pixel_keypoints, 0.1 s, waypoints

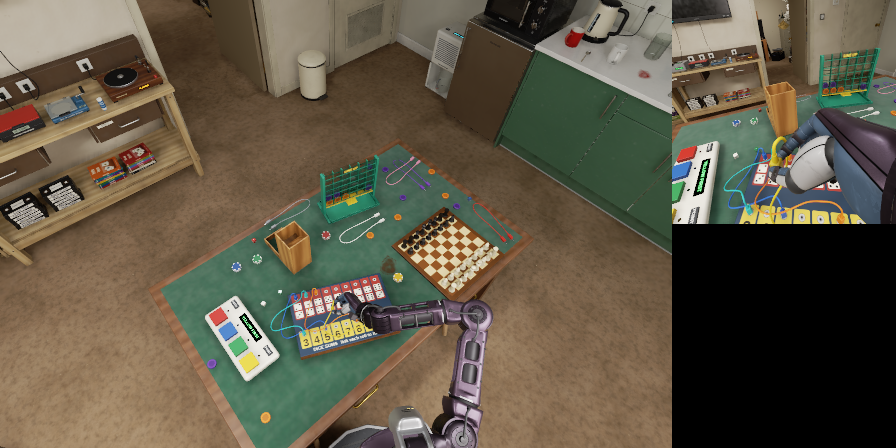R -7 278 1258, -72 44 53, -6 -81 59, 2, tips 12 28 104, 13 48 105, 6 38 53, -9 35 47, -18 35 43. Base. Camera 1472, 0 -59 -81

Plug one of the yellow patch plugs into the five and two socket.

R524599550498620549498615544t501512495i502487495m500500500r501499501l501499501 B500500500
